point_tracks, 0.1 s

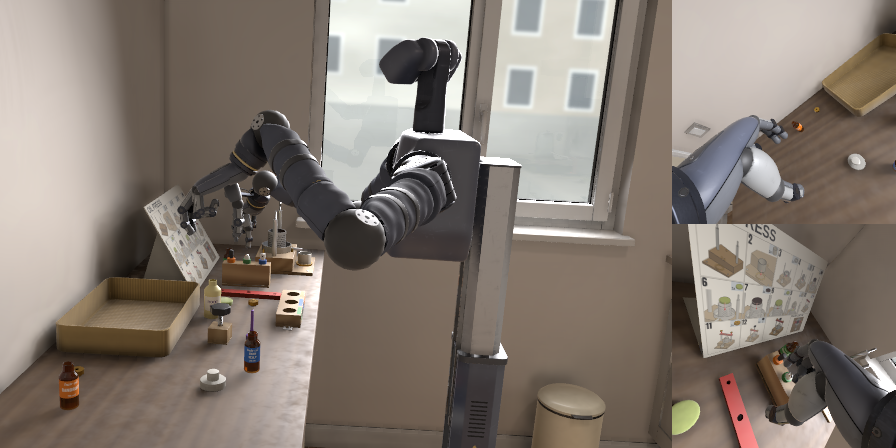R -286 52 2052, -6 97 22, -56 -22 80, 43, tips 15 6 124, 15 87 125, 6 43 74, -9 40 66, -21 39 59. L -233 9 1294, -5 97 22, 100 6 -3, 73, tips 15 -3 125, 24 -91 126, 7 -91 125, -10 -40 66, -22 -39 60. Base. Camera 682, 6 -97 -22
0: (242.0, 201.4, 2.025)
1: (245.6, 242.5, 2.026)
2: (236.2, 237.6, 2.077)
3: (0.015, 0.006, 0.124)
4: (0.015, 0.087, 0.125)
5: (0.006, 0.043, 0.074)
6: (-0.009, 0.040, 0.066)
7: (-0.021, 0.039, 0.059)
10: (214.0, 165.4, 1.267)
11: (237.3, 228.9, 1.293)
12: (189.3, 226.0, 1.295)
13: (0.015, -0.003, 0.125)
14: (0.024, -0.091, 0.126)
15: (0.007, -0.091, 0.125)
16: (-0.010, -0.040, 0.066)
17: (-0.022, -0.039, 0.060)
base: (0.000, 0.000, 0.000)

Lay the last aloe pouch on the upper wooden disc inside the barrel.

0: (235.3, 210.7, 1.983)
1: (239.0, 252.8, 1.984)
2: (229.5, 247.5, 2.035)
3: (0.015, 0.007, 0.124)
5: (0.006, 0.043, 0.073)
10: (214.0, 165.5, 1.267)
11: (237.5, 229.1, 1.292)
12: (189.1, 226.2, 1.295)
13: (0.015, -0.002, 0.125)
17: (-0.021, -0.039, 0.059)
